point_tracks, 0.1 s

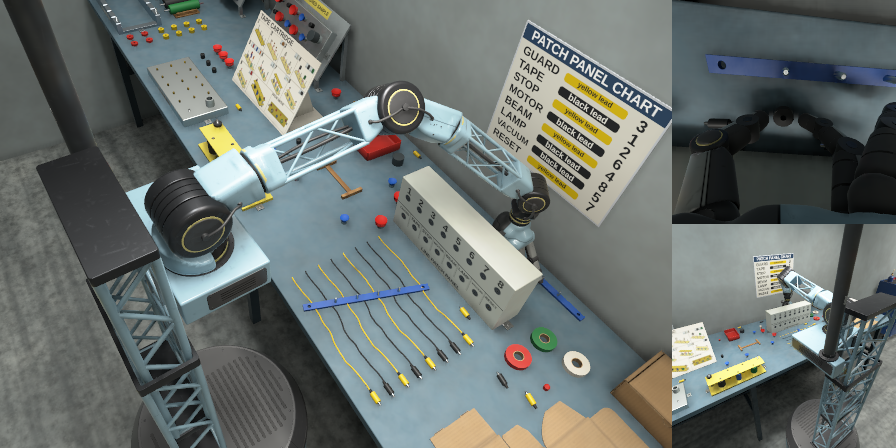R 494 101 1541, -7 65 76, 57 65 -51, 39, tips 0 -33 175, 30 125 157, 0 30 178, -30 125 157. Base. Camera 1228, 6 -65 -76
0: (511.3, 230.8, 1.451)
1: (491.2, 249.6, 1.556)
2: (505.6, 263.0, 1.526)
3: (0.000, -0.033, 0.175)
4: (0.030, 0.125, 0.157)
5: (0.000, 0.030, 0.178)
6: (-0.030, 0.125, 0.157)
base: (0.000, 0.000, 0.000)

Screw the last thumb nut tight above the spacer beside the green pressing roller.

0: (510.7, 231.9, 1.453)
1: (491.7, 251.3, 1.557)
2: (504.3, 263.0, 1.531)
3: (0.000, -0.030, 0.175)
5: (0.000, 0.026, 0.178)
6: (-0.030, 0.124, 0.158)
